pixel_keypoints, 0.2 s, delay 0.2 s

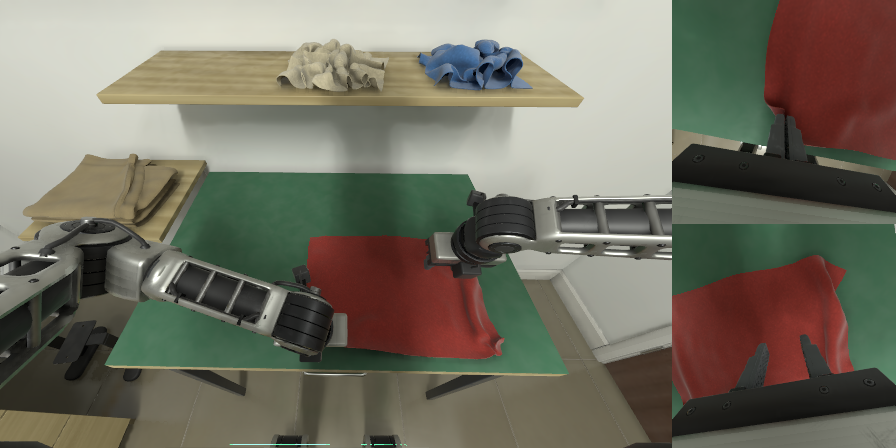R 218 83 514, 1 39 92, 100 3 -2, 44. L -38 216 487, 0 46 89, 100 1 0, 2. Base. Head 0 50. Camera 1349, 0 -64 -77

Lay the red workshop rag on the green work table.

R580495576549525562578526563 L474655500483663500475663500 B500500500
